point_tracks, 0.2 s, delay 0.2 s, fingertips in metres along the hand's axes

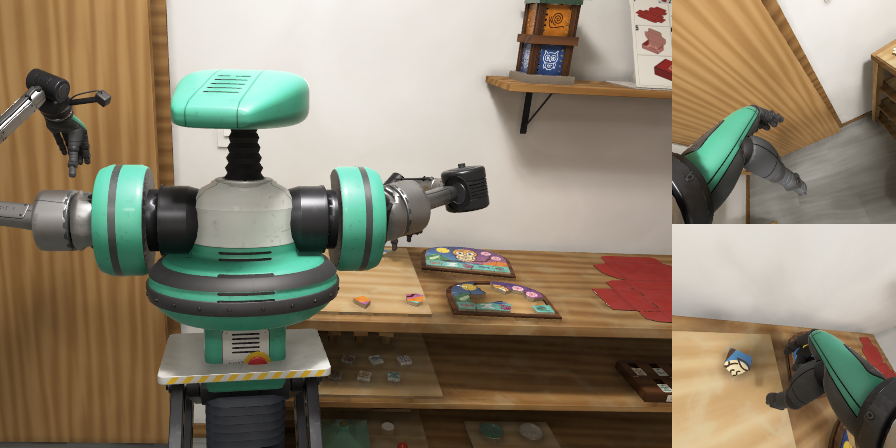R 195 53 1715, -3 94 35, 59 -26 76, 47, tips 15 5 125, 15 89 126, 6 44 74, -10 40 66, -21 39 60. L -597 -135 1345, -5 94 34, 16 35 -92, 96, tips 15 12 123, 21 -106 124, 4 -106 125, -13 -107 122, -28 -104 102. Base. Camera 681, 5 -94 -33
0: (404.1, 202.3, 1.673)
1: (395.3, 244.1, 1.689)
2: (406.6, 237.7, 1.740)
3 thumb: (0.015, 0.005, 0.125)
4 index: (0.015, 0.089, 0.126)
5 middle: (0.006, 0.044, 0.074)
6 ring: (-0.010, 0.040, 0.066)
7 little: (-0.021, 0.039, 0.060)
10: (72.1, 112.7, 1.304)
11: (71.2, 171.2, 1.291)
12: (83.6, 158.5, 1.398)
13 thumb: (0.015, 0.012, 0.123)
14 index: (0.021, -0.106, 0.124)
15 middle: (0.004, -0.106, 0.125)
16 ring: (-0.013, -0.107, 0.122)
17 little: (-0.028, -0.104, 0.102)
base: (0.000, 0.000, 0.000)

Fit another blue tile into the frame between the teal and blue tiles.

0: (384.0, 204.0, 1.708)
1: (375.0, 244.8, 1.726)
2: (387.9, 238.7, 1.775)
3 thumb: (0.015, 0.004, 0.125)
10: (72.0, 112.6, 1.304)
11: (71.2, 171.2, 1.291)
12: (83.6, 158.5, 1.398)
